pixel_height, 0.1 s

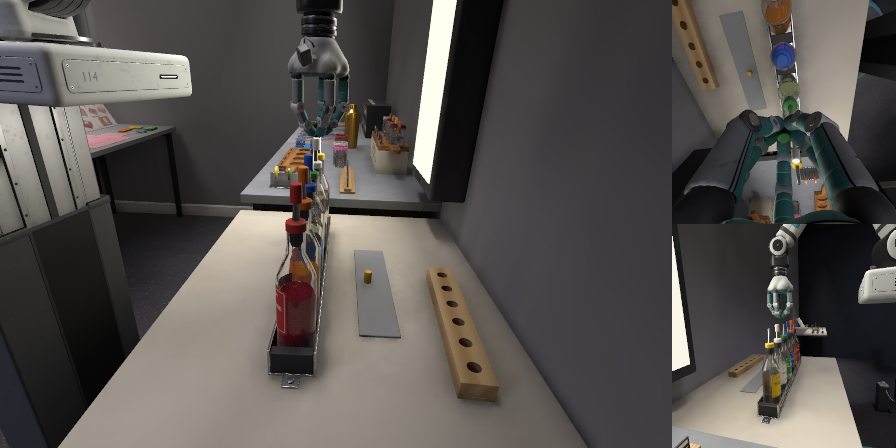R -30 95 676, 1 100 0, -44 1 90, 10, tips 0 -13 145, 13 -5 146, 8 10 145, -8 10 145, -12 -4 145. Base. Camera 401, 2 39 92, 100 -4 0

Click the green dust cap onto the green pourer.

R312129301500500501491t500507496i485506491m492490493r510490492l514503492 B500500500
